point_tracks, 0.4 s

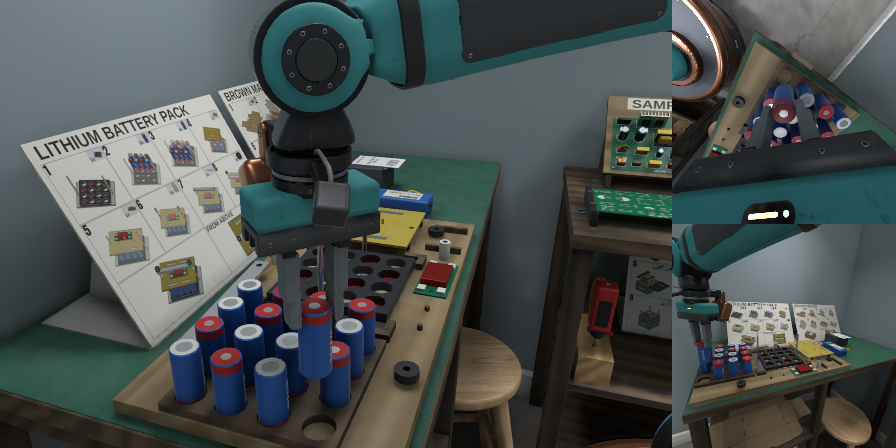R -20 77 487, 1 92 38, -90 18 -40, 31. Camera 1217, -1 -92 -38
0: (309.2, 183.0, 0.441)
1: (337.8, 300.5, 0.497)
2: (287.1, 313.7, 0.477)

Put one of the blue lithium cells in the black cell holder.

0: (296.6, 122.5, 0.521)
1: (319.5, 230.2, 0.576)
2: (281.6, 237.7, 0.558)
